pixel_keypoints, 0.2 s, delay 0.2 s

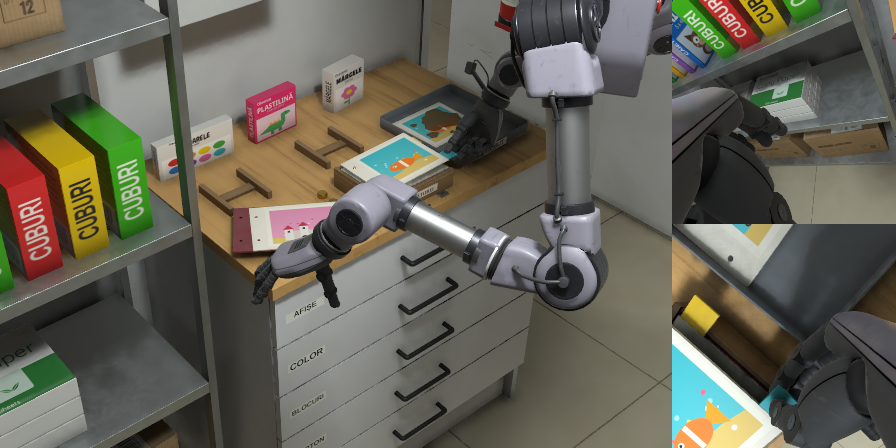R 247 -160 2184, -73 66 -21, 20 49 85, 0, tips 16 44 120, 22 60 125, 5 58 123, -12 42 57, -28 40 51. L -59 115 1633, 0 81 59, 95 18 -25, 96, tips 15 12 123, 26 -105 124, 5 -106 125, -16 -106 122, -40 -102 103. Base. Camera 1239, 0 -81 -59

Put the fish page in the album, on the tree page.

R642331490607393502611398502t500500500i500499500m500498500r500499502l501499502 L461516500 B500500500
